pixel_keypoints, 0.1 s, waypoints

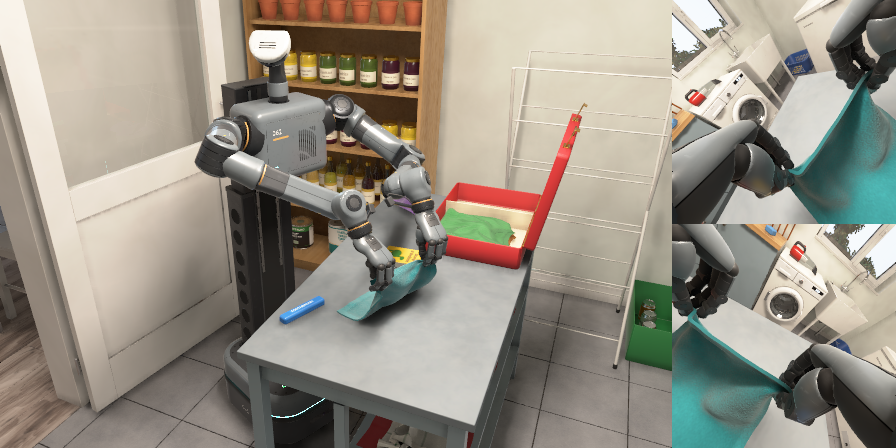R 109 152 1508, -6 87 50, 74 38 -56, 0, tips 17 45 121, 25 58 125, 6 57 124, -13 52 121. L 252 100 1613, -4 86 51, -49 -46 74, 0, tips 17 -40 124, 24 -56 125, 6 -51 125, -13 -47 121. Base. Camera 1748, -2 -90 -44

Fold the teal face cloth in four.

R553548493545603493551608493t503520490i499483493m500492496r500501500 L601516493594568493598573493t504468484i498519492m500510495r500499500 B500500500
